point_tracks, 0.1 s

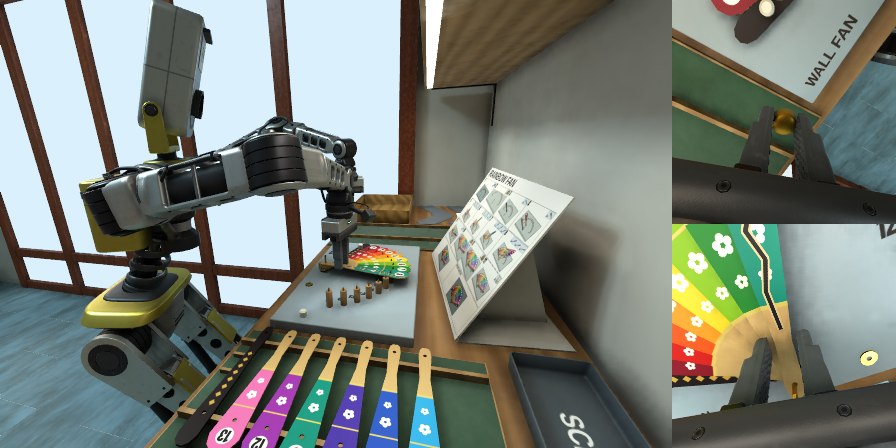R 14 97 791, 4 96 27, -43 26 -86, 24. L 34 -31 1010, 4 96 27, -100 4 0, 20. Base. Camera 1186, -4 -96 -27
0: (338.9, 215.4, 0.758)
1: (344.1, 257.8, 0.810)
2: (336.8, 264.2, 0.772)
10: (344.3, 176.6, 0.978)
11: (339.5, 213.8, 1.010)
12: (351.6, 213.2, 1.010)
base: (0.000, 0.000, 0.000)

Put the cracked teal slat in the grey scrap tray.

0: (338.9, 215.8, 0.759)
1: (342.2, 259.8, 0.800)
2: (338.9, 262.8, 0.783)
10: (344.3, 176.6, 0.978)
11: (342.5, 213.6, 1.010)
12: (348.7, 213.4, 1.010)
